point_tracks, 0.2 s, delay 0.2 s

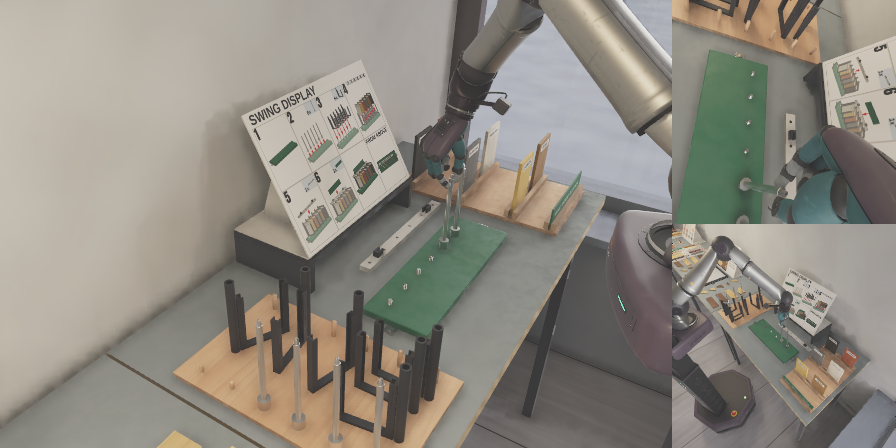R 237 -91 1286, 26 74 62, -86 48 -20, 0, tips 14 36 124, 16 57 125, 6 44 70, -10 40 62, -21 39 56. Base. Camera 773, 1 -85 -53
0: (440.3, 130.9, 1.211)
1: (453.4, 176.9, 1.288)
2: (445.5, 181.3, 1.284)
3: (0.014, 0.036, 0.124)
4: (0.016, 0.057, 0.125)
5: (0.006, 0.044, 0.070)
6: (-0.010, 0.040, 0.062)
7: (-0.021, 0.039, 0.056)
base: (0.000, 0.000, 0.000)

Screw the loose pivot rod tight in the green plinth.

0: (439.4, 122.8, 1.245)
1: (454.1, 178.5, 1.281)
2: (445.4, 178.5, 1.294)
3: (0.017, 0.052, 0.118)
4: (0.018, 0.042, 0.120)
5: (0.006, 0.044, 0.066)
6: (-0.010, 0.041, 0.058)
7: (-0.021, 0.040, 0.053)
